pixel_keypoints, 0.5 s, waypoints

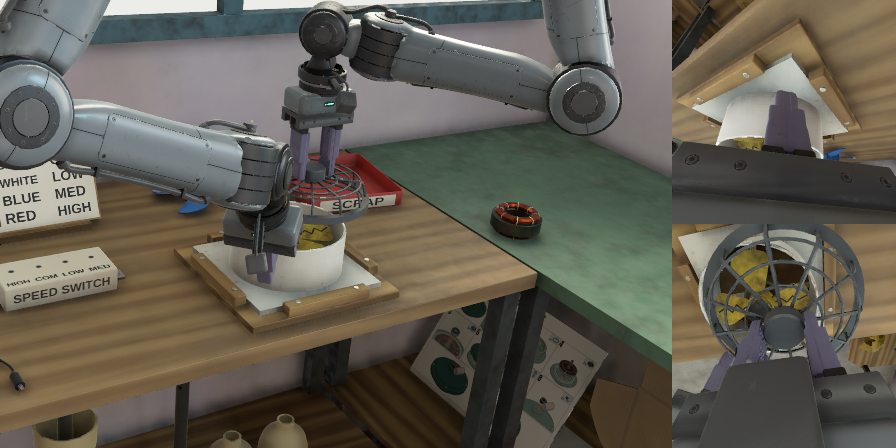R -35 -84 1398, -11 90 42, 82 -16 55, 40. L -96 64 1289, -2 63 77, -98 -18 12, 0. Base. Camera 696, 11 -90 -43

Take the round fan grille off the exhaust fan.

R527289545504403546530397541 L437389498412494486458517471 B500500500
